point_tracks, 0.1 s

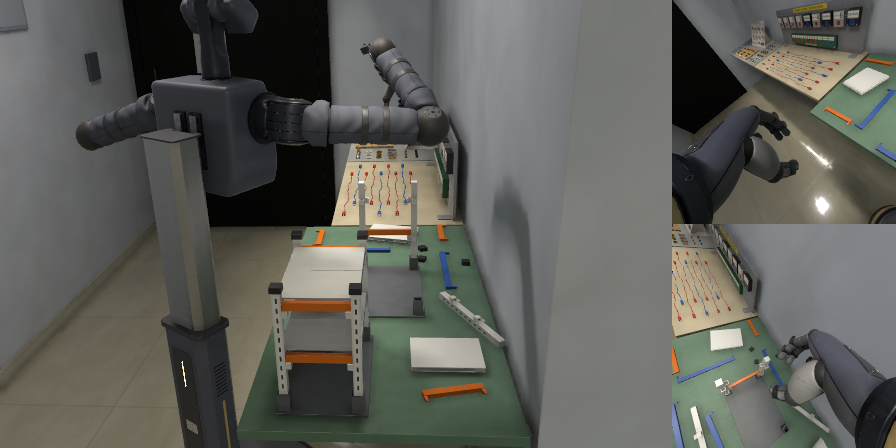R 172 -324 1797, -17 84 52, 84 -15 52, 40, tips 15 20 125, 24 74 125, 6 75 125, -10 40 67, -22 39 59. L -394 -253 2143, 28 92 26, -43 36 -82, 40, tips 15 -19 125, 24 -74 125, 6 -75 125, -10 -40 66, -22 -39 60. Base. Camera 903, -4 -93 -36
0: (402.4, 74.5, 1.735)
1: (385.0, 114.1, 1.782)
2: (400.9, 113.0, 1.813)
3: (0.015, 0.020, 0.125)
4: (0.024, 0.074, 0.125)
5: (0.006, 0.075, 0.125)
6: (-0.010, 0.040, 0.067)
7: (-0.022, 0.039, 0.059)
10: (211.9, 118.5, 2.112)
11: (218.3, 153.7, 2.118)
12: (228.3, 149.2, 2.167)
13: (0.015, -0.019, 0.125)
14: (0.024, -0.074, 0.125)
15: (0.006, -0.075, 0.125)
16: (-0.010, -0.040, 0.066)
17: (-0.022, -0.039, 0.060)
base: (0.000, 0.000, 0.000)

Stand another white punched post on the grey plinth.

0: (403.1, 76.4, 1.735)
1: (385.7, 115.9, 1.781)
2: (401.5, 114.8, 1.812)
3: (0.014, 0.020, 0.124)
5: (0.007, 0.075, 0.125)
7: (-0.021, 0.039, 0.060)
10: (212.0, 118.5, 2.111)
11: (218.4, 153.7, 2.118)
12: (228.4, 149.1, 2.167)
13: (0.015, -0.019, 0.124)
17: (-0.021, -0.039, 0.060)
